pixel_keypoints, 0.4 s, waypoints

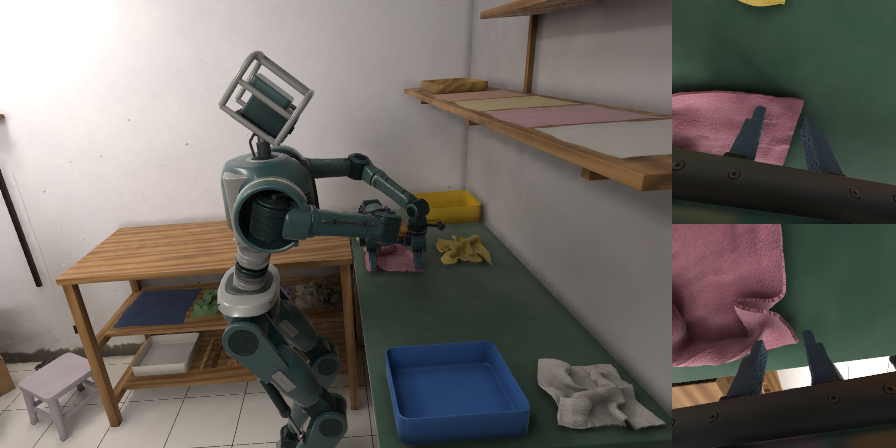R 131 137 1506, 6 90 43, 4 43 -90, 40. L 290 137 1503, 7 90 43, -5 43 -90, 40. Base. Camera 723, -7 -93 -36

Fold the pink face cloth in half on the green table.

R535519505 L580515503 B500500500
